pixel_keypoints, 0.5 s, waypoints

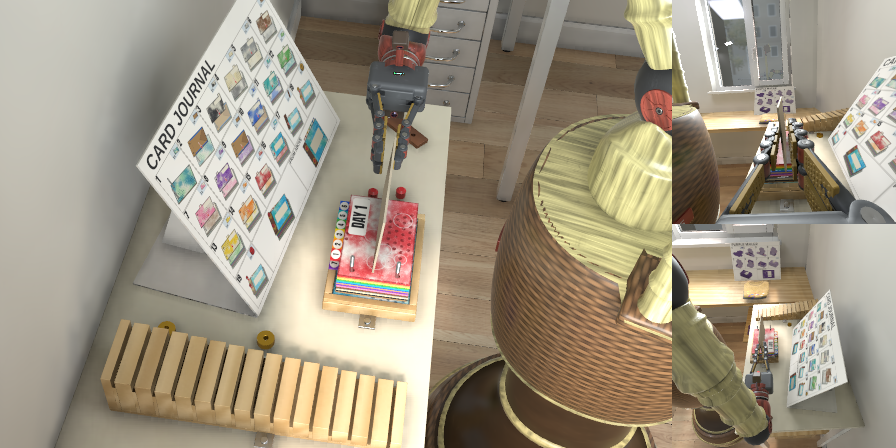R 77 -100 1315, -13 76 -63, -99 -12 6, 13. Camera 1876, 5 -64 -77

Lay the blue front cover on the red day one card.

R558313500558398500544395500
